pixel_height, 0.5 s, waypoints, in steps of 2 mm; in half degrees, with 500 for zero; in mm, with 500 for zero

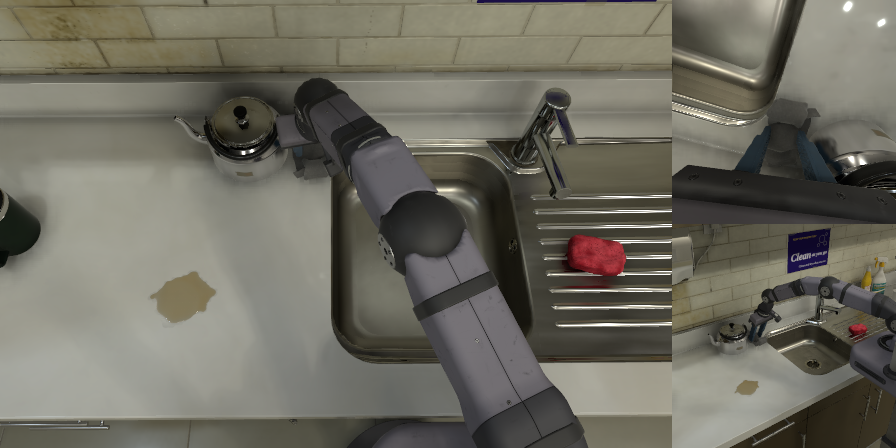R -48 848 573, -8 93 35, -98 -1 -20, 48. Camera 1768, 0 90 43, 100 0 0

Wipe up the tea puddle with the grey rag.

R312146459500500500458
